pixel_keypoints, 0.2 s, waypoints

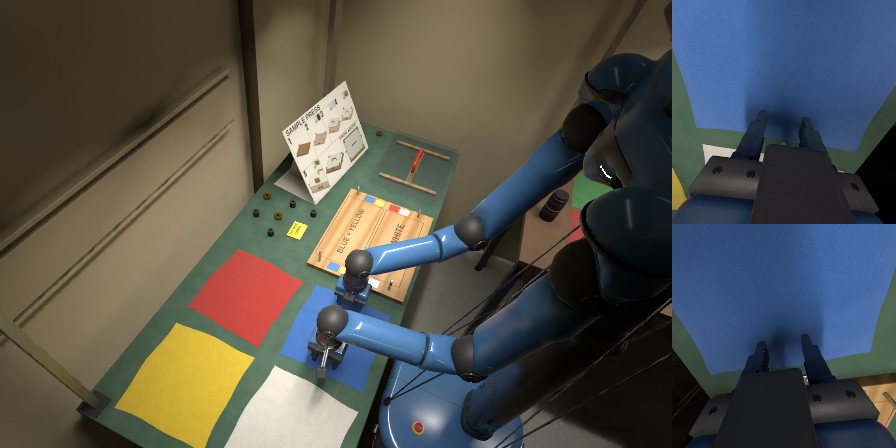R 39 249 1213, -10 65 75, -92 -34 18, 48. L -29 371 1100, -9 65 76, 92 35 -18, 48. Base. Camera 1069, 9 -65 -75

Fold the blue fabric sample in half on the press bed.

R517591503522629502502616503 L492673503500709503478694502 B501500500
